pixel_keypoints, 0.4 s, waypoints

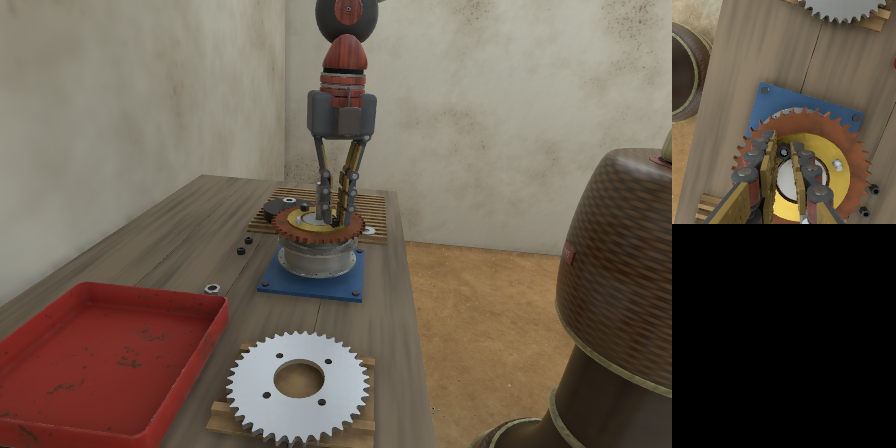R -1 -21 607, -5 92 39, -97 5 -24, 13. Camera 356, 6 -91 -40

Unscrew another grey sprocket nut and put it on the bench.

R504365499503474514495482487
